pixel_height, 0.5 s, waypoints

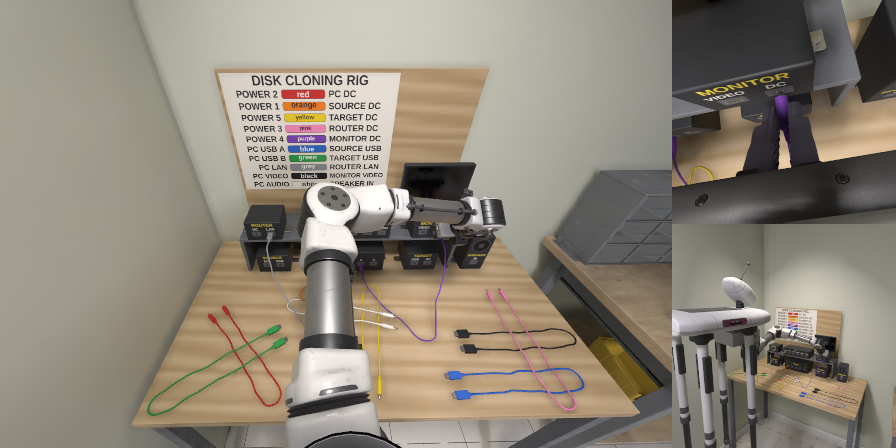R 319 492 578, -2 78 62, 100 0 3, 10. Base. Camera 678, 0 61 79, 100 0 0

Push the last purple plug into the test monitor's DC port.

R439231186500501500490 B500501500
